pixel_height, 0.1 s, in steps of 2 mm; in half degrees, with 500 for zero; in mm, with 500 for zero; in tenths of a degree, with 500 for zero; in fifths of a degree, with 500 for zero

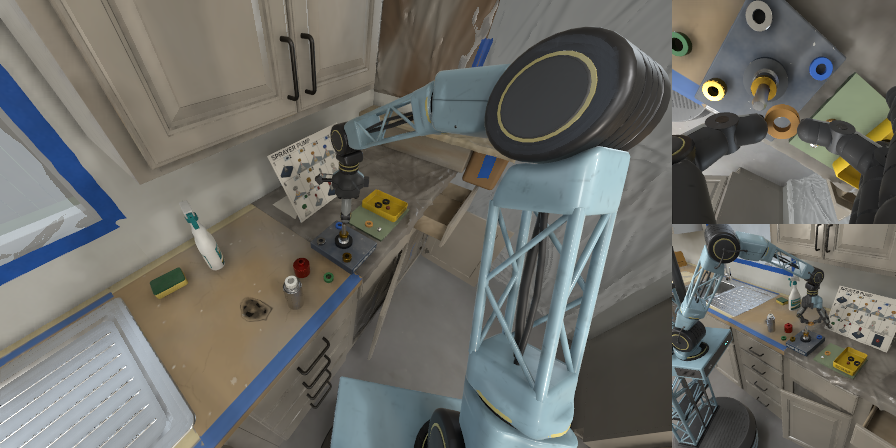R 37 564 637, 0 100 1, 9 -1 100, 25, tips 0 -27 159, 30 101 174, 0 22 160, -30 104 173. Base. Head 10 44. Camera 1640, 0 70 72, 100 0 0

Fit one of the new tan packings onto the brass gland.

R343217537498508500485t500517491i500497501m500476486r500504498 B500500500
